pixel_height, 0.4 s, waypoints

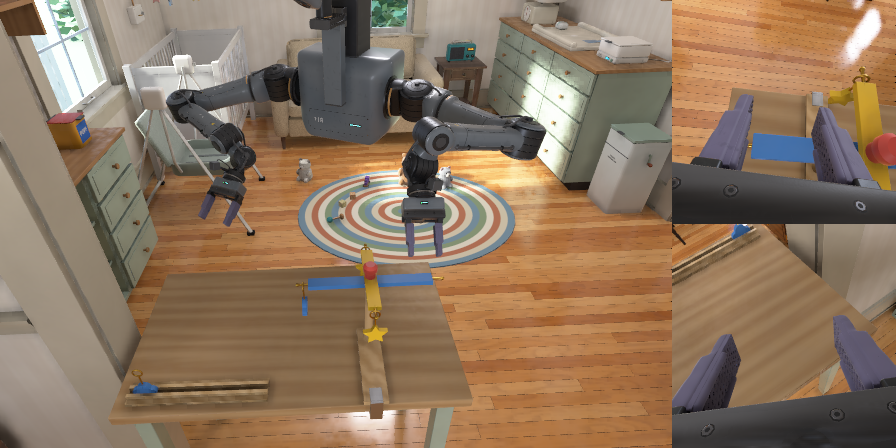R -384 729 1059, -36 57 -74, -90 -1 43, 82. L 187 630 763, -2 63 -77, -100 0 2, 52. Base. Camera 937, -2 58 81, 100 3 0

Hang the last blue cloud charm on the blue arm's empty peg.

R214217208500500500500 L424250307500500500500 B538420393
